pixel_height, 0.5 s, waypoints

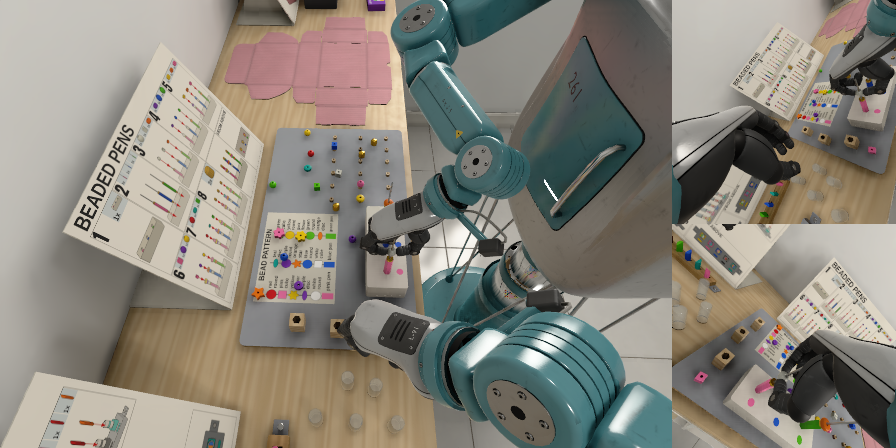R 84 545 300, 0 100 0, -100 0 4, 4, tips 18 32 107, 18 59 108, 7 44 71. L 49 448 116, 0 100 0, 85 0 -53, 20, tips 15 -29 125, 24 -64 125, 7 -65 126. Base. Camera 660, -1 84 55, 100 1 0

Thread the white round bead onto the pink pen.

R388256100500500500501t500499500i500501500m500500500 L381350212t500500500i500499500m500500500
